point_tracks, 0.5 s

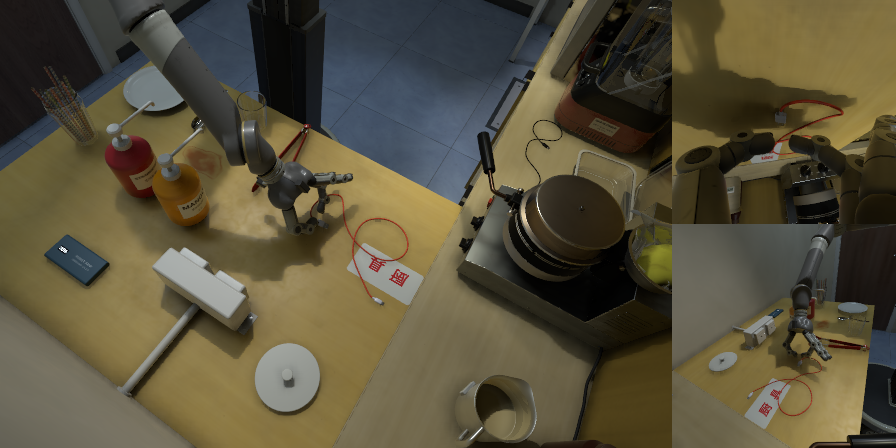R -41 -19 1004, 53 52 67, 46 -84 29, 16, tips 0 -23 157, 30 119 162, 0 16 158, -30 119 162. Camera 902, 6 -50 -87
0: (289.6, 187.3, 0.924)
1: (315.4, 221.3, 0.999)
2: (322.1, 209.3, 1.009)
3: (0.000, -0.023, 0.157)
4: (0.030, 0.119, 0.162)
5: (0.000, 0.016, 0.158)
6: (-0.030, 0.119, 0.162)

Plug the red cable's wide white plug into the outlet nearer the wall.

0: (289.6, 187.7, 0.927)
1: (314.6, 222.4, 1.001)
2: (322.4, 208.8, 1.013)
3: (0.000, -0.023, 0.158)
4: (0.030, 0.125, 0.156)
5: (0.000, 0.021, 0.160)
6: (-0.030, 0.125, 0.156)
